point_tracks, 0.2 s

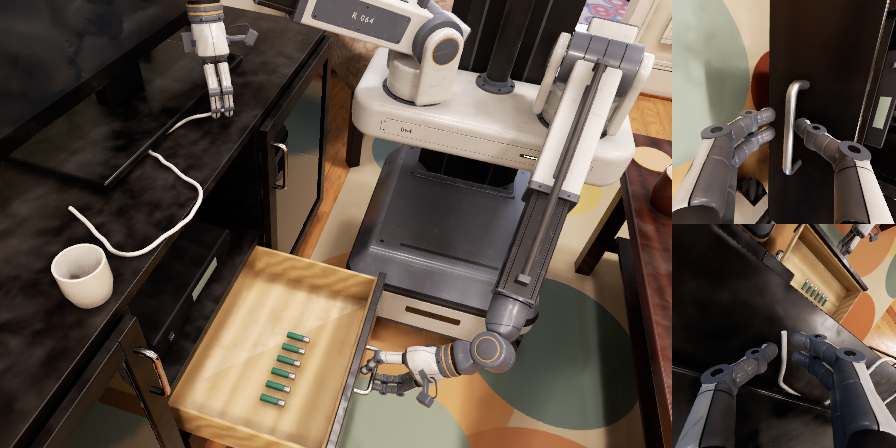R -212 -214 933, 5 88 47, 34 43 -83, 15, tips 0 -16 144, 12 16 146, -12 16 146. L 73 301 1012, -84 30 46, -52 -72 -47, 20, tips 0 20 145, 12 -17 147, -12 -17 147. Camera 960, 6 -71 -71
0: (208.5, 37.2, 0.876)
1: (217.8, 103.9, 0.948)
2: (220.7, 108.5, 0.919)
3: (0.000, -0.016, 0.144)
4: (0.012, 0.016, 0.146)
5: (-0.012, 0.016, 0.146)
10: (427.3, 363.9, 0.957)
11: (366.9, 368.7, 1.002)
12: (376.7, 380.4, 1.021)
13: (0.000, 0.020, 0.145)
14: (0.012, -0.017, 0.147)
15: (-0.012, -0.017, 0.147)

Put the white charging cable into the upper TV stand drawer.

0: (208.1, 36.7, 0.875)
1: (217.5, 103.4, 0.947)
2: (220.6, 108.2, 0.916)
3: (0.000, -0.018, 0.145)
10: (427.2, 364.1, 0.957)
11: (366.2, 368.1, 1.001)
12: (377.2, 381.2, 1.023)
13: (0.000, 0.024, 0.147)
